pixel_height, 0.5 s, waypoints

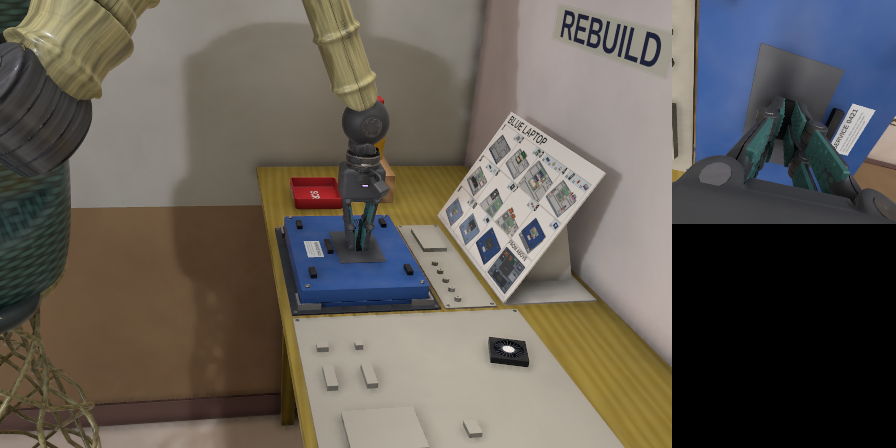R 70 552 1198, 0 100 0, -99 0 -16, 11. Camera 607, 2 40 92, 100 -5 0

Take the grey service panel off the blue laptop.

R358232064500500500489
